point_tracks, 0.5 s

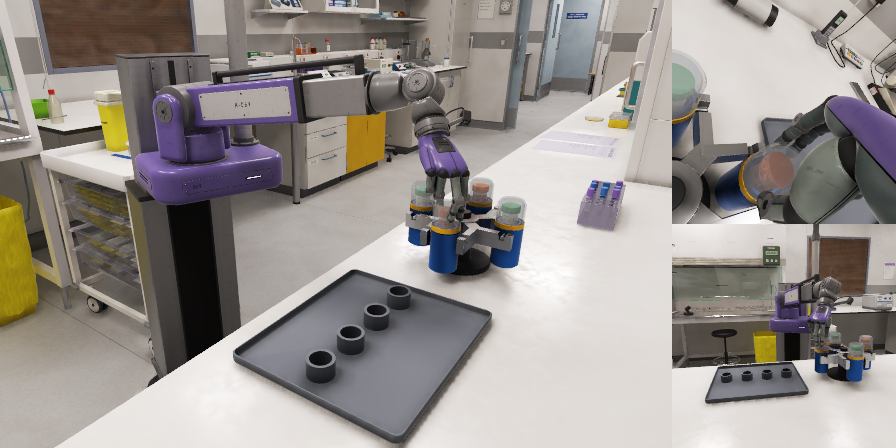R 206 -28 897, -1 93 37, 25 36 -90, 45, tips 15 17 122, 24 77 123, 6 77 123, -8 28 64, -17 31 56. Base. Camera 454, 0 -93 -37
0: (453.4, 143.3, 0.853)
1: (439.0, 202.1, 0.926)
2: (455.2, 213.9, 0.868)
3: (0.015, 0.017, 0.122)
4: (0.024, 0.077, 0.123)
5: (0.006, 0.077, 0.123)
6: (-0.008, 0.028, 0.064)
7: (-0.017, 0.031, 0.056)
base: (0.000, 0.000, 0.000)

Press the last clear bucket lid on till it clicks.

0: (452.2, 149.7, 0.858)
1: (439.7, 209.0, 0.925)
2: (452.0, 218.3, 0.880)
3: (0.018, 0.052, 0.110)
4: (0.022, 0.059, 0.120)
5: (0.005, 0.056, 0.117)
6: (-0.008, 0.029, 0.064)
7: (-0.016, 0.031, 0.057)
